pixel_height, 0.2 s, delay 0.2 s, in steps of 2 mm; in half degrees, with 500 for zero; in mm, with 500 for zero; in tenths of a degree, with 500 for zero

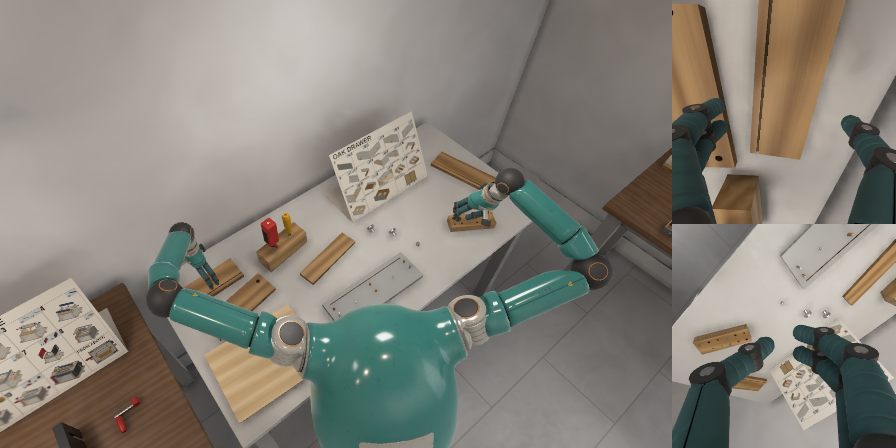R 384 1068 825, -26 94 24, -96 -26 -2, 17, tips 0 -18 146, 12 17 146, -12 16 147. L -488 1307 767, 2 100 -1, -71 2 70, 112, tips 0 65 146, 12 -64 147, -12 -63 147. Base. Camera 1403, -1 80 60, 100 2 0

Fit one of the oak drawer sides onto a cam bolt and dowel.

R463215168500500500501t500500500i500500500m500500500 L200273043501513503501t500500500i500500500m500500500 B500500500
